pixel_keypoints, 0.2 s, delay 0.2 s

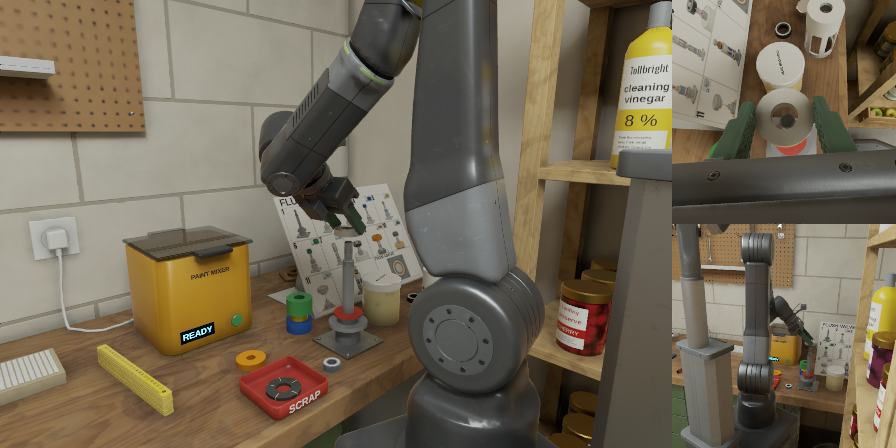R 22 3 794, 45 58 68, 77 13 -62, 50. Base. Camera 417, 0 -98 -21

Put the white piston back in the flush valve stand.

R481449504498504501524510507 B500500500
